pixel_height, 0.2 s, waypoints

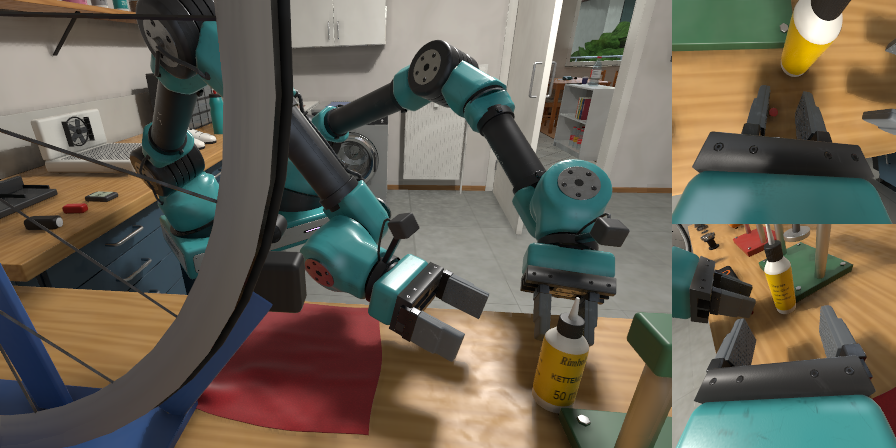R 141 294 374, 80 19 -58, -59 0 -81, 80. L 264 317 376, -28 67 -69, -93 -1 36, 34. Camera 359, -1 40 92, 100 3 0

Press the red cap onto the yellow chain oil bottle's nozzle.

R462321064 L562333040
